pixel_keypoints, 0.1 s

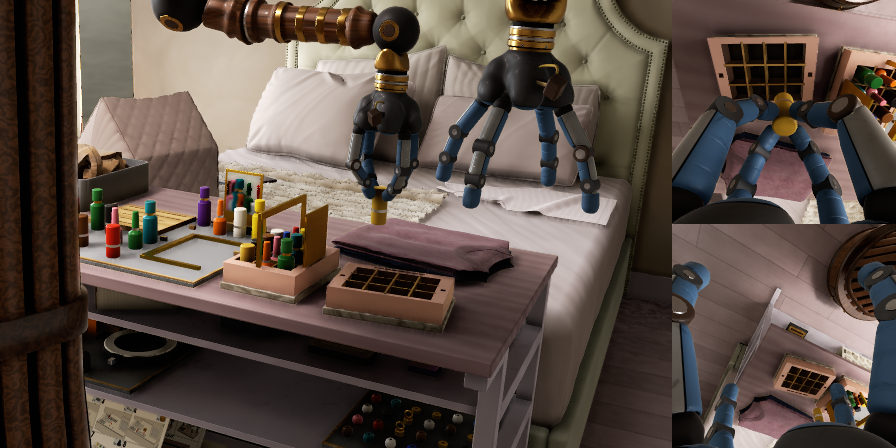R 241 -53 1121, -7 96 26, -77 -22 60, 195, tips 0 -110 179, 109 0 179, 0 109 179, -109 0 179. L 82 -63 1503, -8 96 26, -87 6 -49, 23, tips 0 22 178, 21 0 178, 0 -20 178, -21 0 178. Base. Camera 553, 6 -96 -26

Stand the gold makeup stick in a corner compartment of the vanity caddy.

R686308500t500500500m500500500 L575368476563469479576467475t500487493i480499489m500520489r521501488 B500500500
